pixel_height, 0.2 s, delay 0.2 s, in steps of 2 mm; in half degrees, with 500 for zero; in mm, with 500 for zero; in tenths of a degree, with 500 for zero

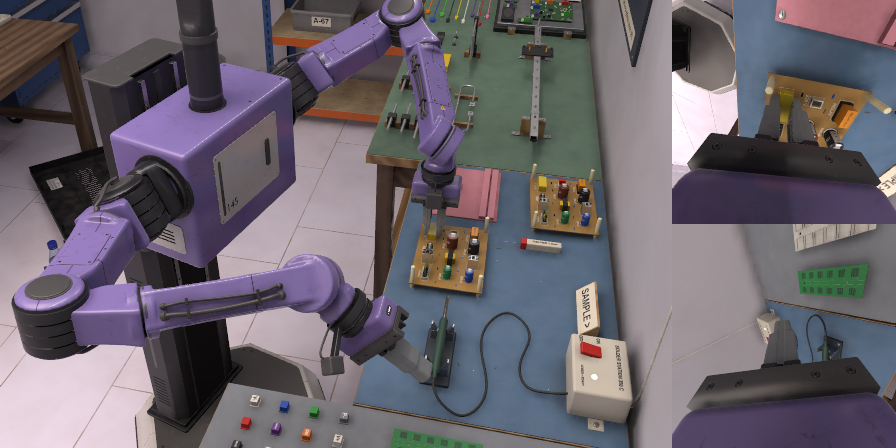R 116 795 706, 74 64 -18, -63 77 15, 0. L 194 916 1201, 0 100 0, 97 0 -23, 16. Base. Camera 1748, -1 60 80, 100 1 0

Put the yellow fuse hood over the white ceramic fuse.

R421368476500500500500 L432232408500500500484 B500500500
